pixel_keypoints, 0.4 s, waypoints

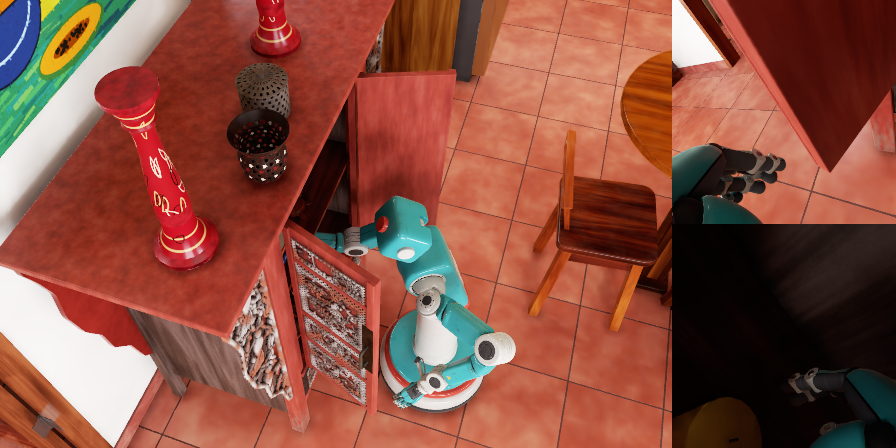R -210 113 2292, 2 58 81, -90 -34 26, 63, tips 10 -8 81, 16 70 82, 4 70 82, -7 26 44, -14 25 39. L 205 497 1961, -9 25 96, 82 -53 22, 63, tips 10 8 81, 14 -69 82, 3 -70 83, -8 -70 80, -19 -69 68. Camera 2014, -4 -59 -81

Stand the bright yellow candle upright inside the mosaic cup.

R437531519t500500500i500501500r500500500l500500499 L576747500
